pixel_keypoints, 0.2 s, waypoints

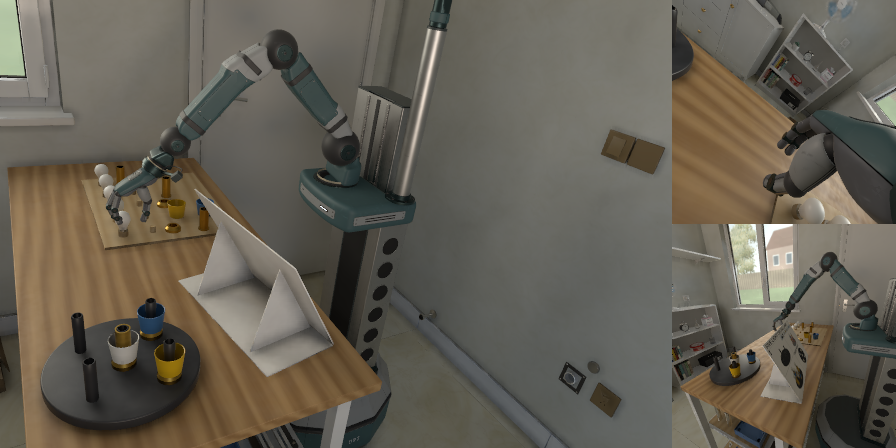R -540 -16 1329, -15 89 44, -90 6 -42, 42, tips 15 18 124, 21 76 126, 4 75 125. Base. Camera 796, 14 -88 -44

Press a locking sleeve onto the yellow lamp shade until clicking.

R296414545308475540286474547t500500500m500501500 B500500500
